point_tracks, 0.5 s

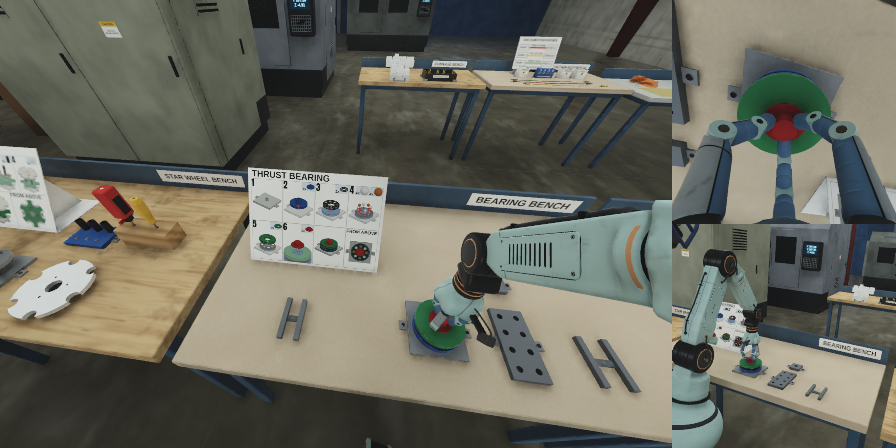R 262 231 563, 0 71 70, -93 -26 26, 24, tips 0 -19 146, 17 10 146, -17 10 146. Base. Camera 632, 0 -71 -70
0: (460.7, 293.0, 0.478)
1: (451.3, 320.7, 0.557)
2: (432.6, 314.1, 0.568)
3: (0.000, -0.019, 0.146)
4: (0.017, 0.010, 0.146)
5: (-0.017, 0.010, 0.146)
base: (0.000, 0.000, 0.000)

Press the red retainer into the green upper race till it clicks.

0: (459.1, 294.7, 0.485)
1: (446.7, 320.8, 0.565)
2: (434.6, 316.4, 0.573)
3: (0.000, -0.009, 0.141)
4: (0.002, 0.001, 0.138)
5: (-0.003, 0.002, 0.138)
